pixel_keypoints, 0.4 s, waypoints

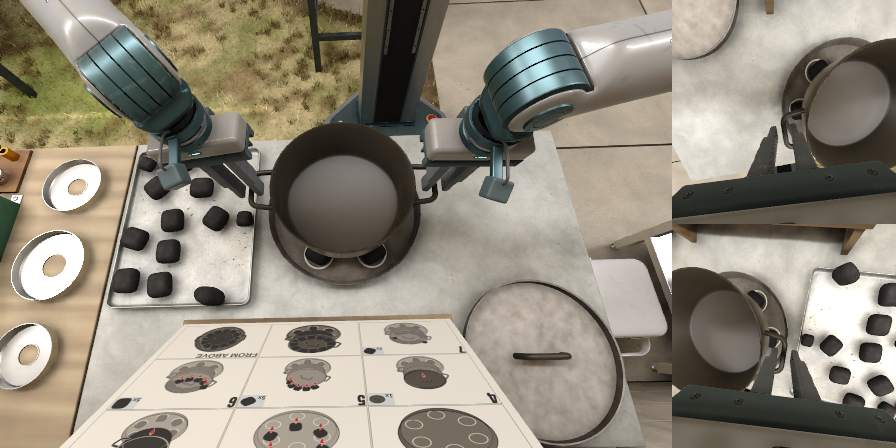R -154 -63 560, 21 33 92, -98 10 18, 24. L 175 -72 549, -4 23 97, -100 1 -5, 24. Camera 1426, -3 -34 -94

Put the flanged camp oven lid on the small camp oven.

R327436399385495415361497411 L685417387631491389653476403
